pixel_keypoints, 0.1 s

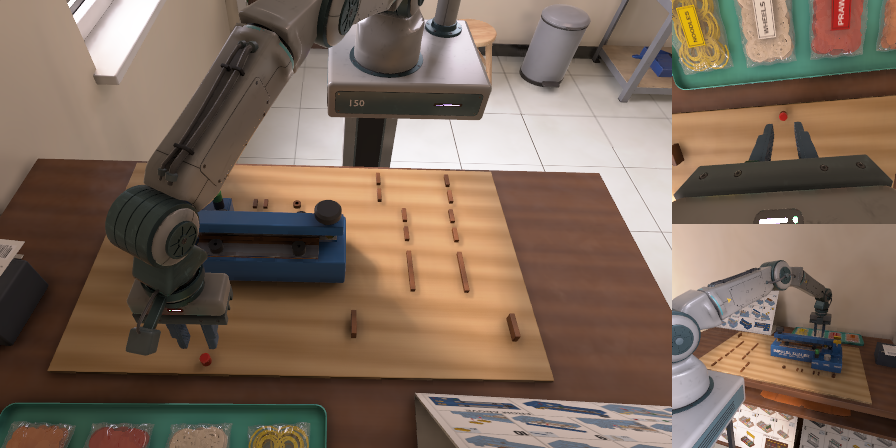R -191 158 608, -2 70 71, -100 -2 -1, 29. Base. Camera 646, 3 -63 -77

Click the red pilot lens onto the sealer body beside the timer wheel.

R346614522383687519349686519 B500500500
